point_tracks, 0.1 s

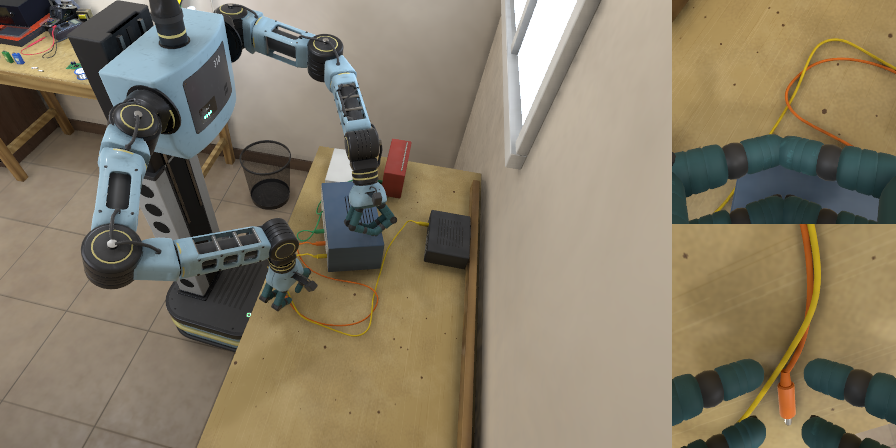R -118 174 1056, 0 64 76, -57 63 -53, 19, tips 19 -18 109, 19 18 109, -19 17 109, -19 -18 109. L 86 30 1029, 13 94 31, -97 18 -16, 0, tips 19 3 108, 19 -6 110, -19 -5 107, -19 5 107. Base. Camera 946, 2 -64 -77
0: (282.3, 266.0, 0.964)
1: (292.0, 288.0, 1.066)
2: (281.9, 299.4, 1.046)
3: (0.019, -0.018, 0.109)
4: (0.019, 0.018, 0.109)
5: (-0.019, 0.017, 0.109)
6: (-0.019, -0.018, 0.109)
10: (365.5, 187.1, 0.993)
11: (366.9, 236.4, 1.028)
12: (374.9, 234.8, 1.031)
13: (0.019, 0.003, 0.108)
14: (0.019, -0.006, 0.110)
15: (-0.019, -0.005, 0.107)
16: (-0.019, 0.005, 0.107)
base: (0.000, 0.000, 0.000)

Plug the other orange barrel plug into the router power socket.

0: (284.0, 268.2, 0.969)
1: (291.6, 289.4, 1.072)
2: (283.1, 301.4, 1.050)
3: (0.019, -0.017, 0.109)
5: (-0.019, 0.018, 0.109)
6: (-0.019, -0.019, 0.109)
10: (365.4, 187.1, 0.993)
11: (366.8, 236.4, 1.028)
12: (374.8, 234.8, 1.031)
13: (0.019, -0.008, 0.098)
14: (0.019, 0.013, 0.091)
15: (-0.019, 0.010, 0.093)
16: (-0.019, -0.010, 0.094)
